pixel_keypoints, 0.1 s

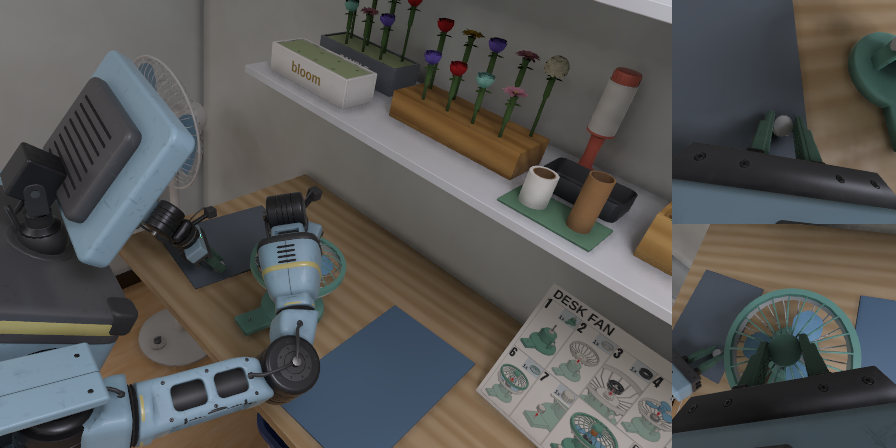R -80 50 1234, 7 36 93, 94 29 -19, 41. L -306 103 1408, 47 55 70, 38 59 -72, 27. Base. Camera 967, 14 -80 -58

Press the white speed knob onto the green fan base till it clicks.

R457503500454526499475535501 L354521500384561507382553494 B500500500
